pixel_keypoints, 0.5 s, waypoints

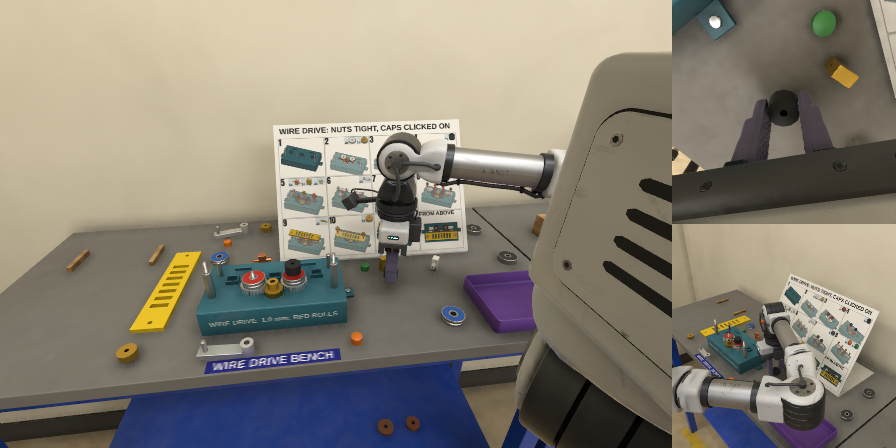R 105 90 623, 2 88 47, 21 -47 86, 26. Base. Camera 412, -1 -88 -47

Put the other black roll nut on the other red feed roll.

R559456470554549490555540455 B500500500
